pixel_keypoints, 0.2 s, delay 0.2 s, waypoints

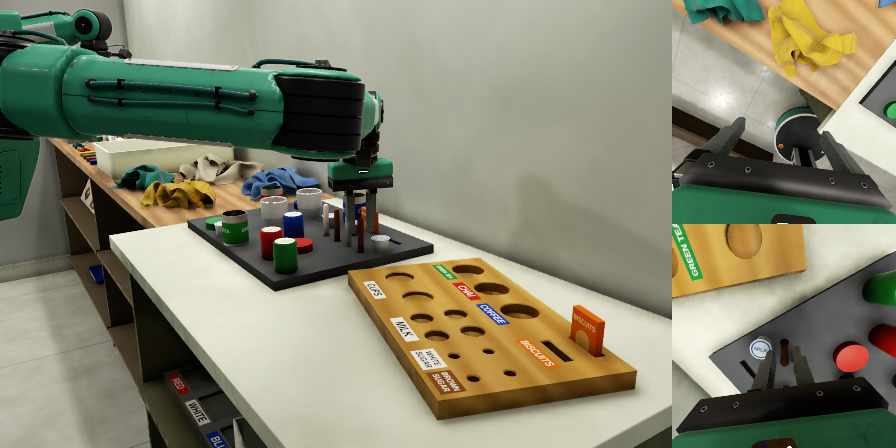R 46 3 1094, 3 96 29, -98 9 -20, 25. L -561 -258 1426, 2 96 28, 79 15 -60, 110. Base. Camera 378, -2 -96 -28

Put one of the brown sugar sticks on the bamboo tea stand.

R523406501531500499516502502 L262263500284341500254338500 B500500500
